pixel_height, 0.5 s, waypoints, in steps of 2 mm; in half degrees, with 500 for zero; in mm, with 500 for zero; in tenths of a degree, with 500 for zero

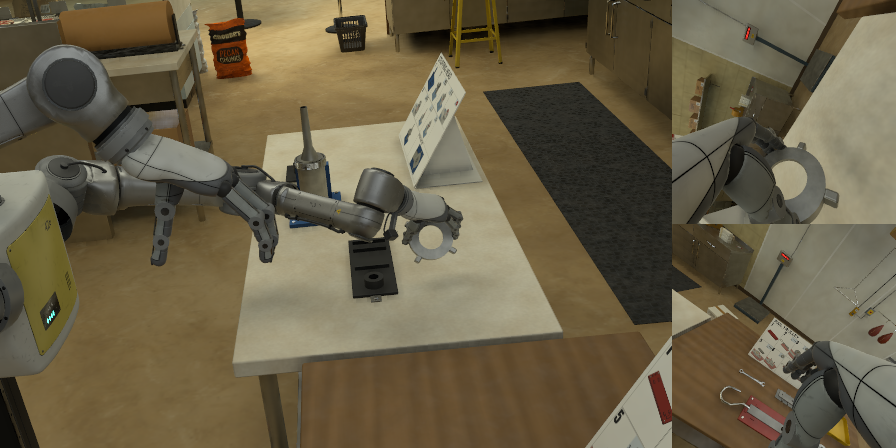R -180 405 771, 0 100 0, 100 0 1, 104, tips 9 -10 133, 25 112 135, 7 113 135, -11 113 131. L 129 817 1519, 1 86 51, -99 9 -14, 90, tips 10 3 135, 26 -103 136, 7 -104 136, -11 -47 60. Base. Camera 1794, -4 45 89, 100 10 0

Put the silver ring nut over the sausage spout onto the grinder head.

R212247695500500500500t500500500 L428228494460489491486t498476502i498515501m500513499r500501500 B500500500
